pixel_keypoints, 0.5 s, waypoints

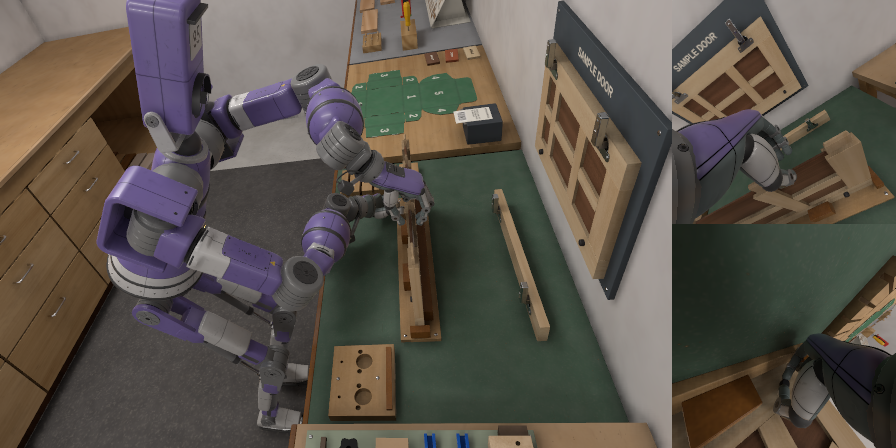R 204 -42 1285, 99 -1 -11, 11 -17 98, 3, tips 17 34 106, 19 58 108, 6 45 62, -10 43 56. L 154 -12 935, 23 72 66, -97 16 17, 22, tips 15 -28 124, 24 -65 125, 7 -65 125, -10 -40 66. Base. Camera 908, -19 -72 -67

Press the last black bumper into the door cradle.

R529477499571477503571476496t500505497i501494496m500499501r500500500 L564422501565492500582488501t499501500i500501500m500500500r500500500 B500500500
